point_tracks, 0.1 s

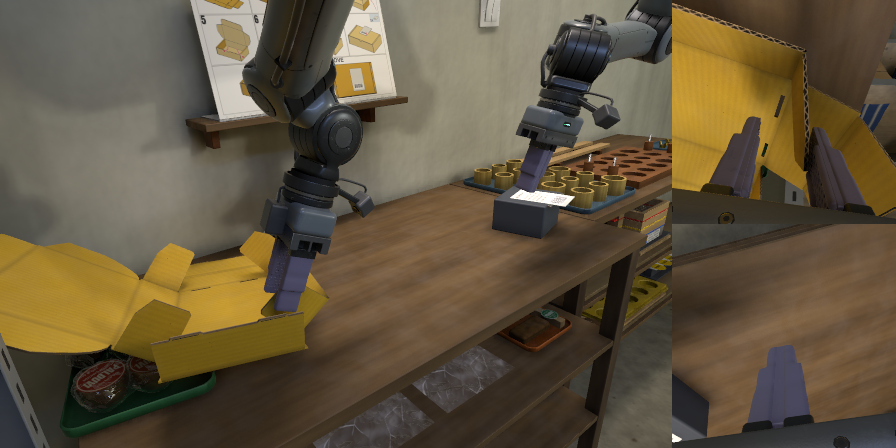R 327 -69 716, -23 91 35, -84 0 -55, 0. L -70 87 536, -28 94 20, 39 30 -87, 40. Base. Camera 390, -7 -93 -36
0: (555.1, 112.2, 0.674)
1: (529.6, 182.9, 0.721)
2: (522.7, 182.2, 0.710)
10: (305.0, 202.1, 0.512)
11: (287.3, 302.0, 0.510)
12: (274.4, 281.3, 0.562)
base: (0.000, 0.000, 0.000)

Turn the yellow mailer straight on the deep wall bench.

0: (556.2, 112.8, 0.672)
1: (530.7, 183.6, 0.719)
2: (523.8, 182.9, 0.708)
10: (314.2, 209.7, 0.522)
11: (292.4, 300.6, 0.537)
12: (287.9, 293.8, 0.554)
